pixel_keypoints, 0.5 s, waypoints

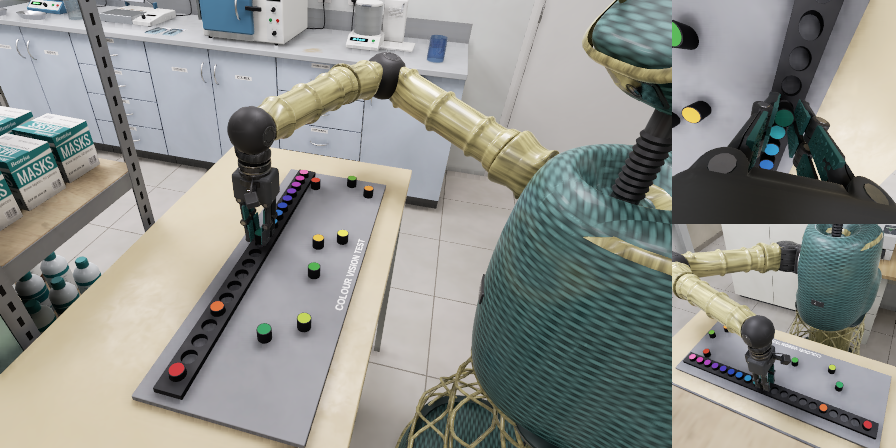R -163 13 911, -4 80 60, -97 -18 17, 22. Camera 1486, 4 -80 -60

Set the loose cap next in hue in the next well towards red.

R420446510428516511420514507
